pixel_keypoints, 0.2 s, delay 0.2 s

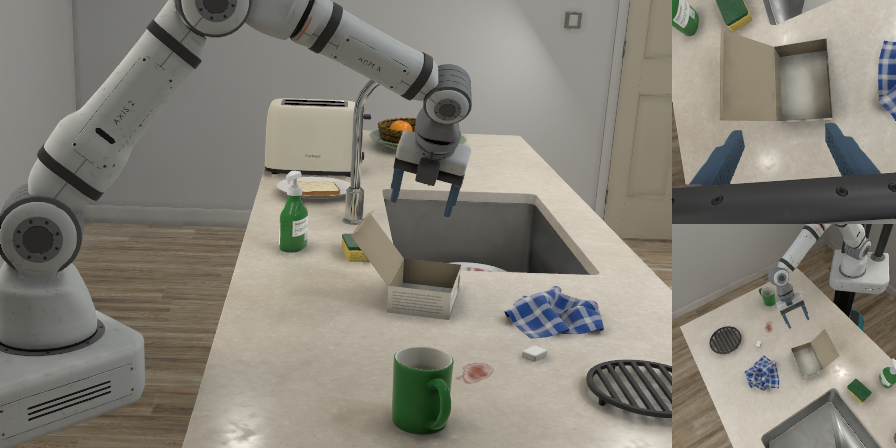R 143 -38 1580, -10 69 71, 96 27 -12, 80. Camera 621, 4 -96 -28

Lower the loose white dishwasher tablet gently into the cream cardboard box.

R643417473614496474662518462
